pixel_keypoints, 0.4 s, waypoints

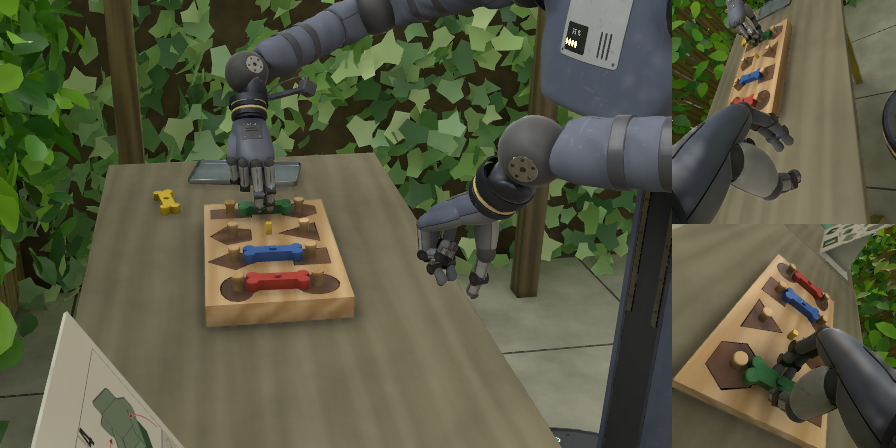R -120 -37 1425, 2 93 37, 12 36 -92, 16, tips 16 31 124, 24 61 125, 6 62 124, -10 43 56, -22 42 51. L 150 67 1044, 0 92 40, 61 32 -73, 30, tips 14 -25 125, 24 -69 126, 7 -69 125, -10 -40 66, -21 -39 59. Base. Camera 594, 1 -92 -40

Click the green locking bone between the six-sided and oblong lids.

R424361500427458502428472497t500496499i501504500m500504500r500500500l500500500 L628443500636591502609571499t500499500i500500500m500500500r500500500l500500500 B500500500
